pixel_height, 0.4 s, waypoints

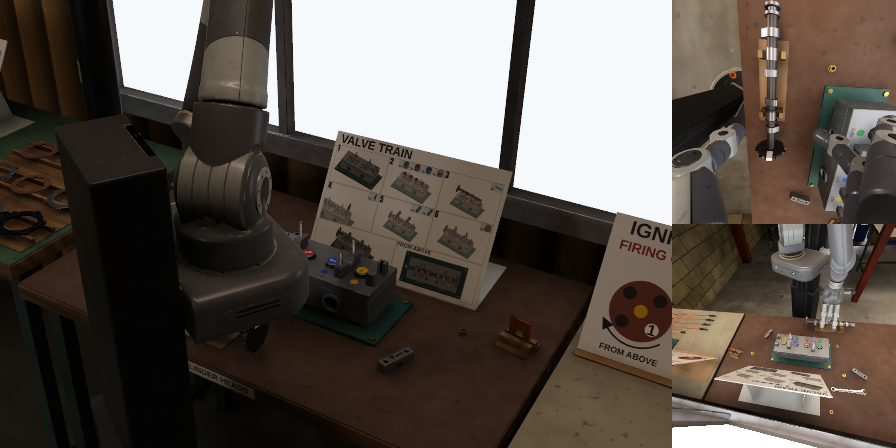R -239 903 1419, 1 100 0, 52 -1 85, 92, tips 0 -65 176, 30 121 160, 0 50 178, -30 121 160. Base. Camera 1078, 0 51 86, 100 0 0

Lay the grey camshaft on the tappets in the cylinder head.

R200272143499500501471t500515500i500503497m500485500r500503497 B500500500
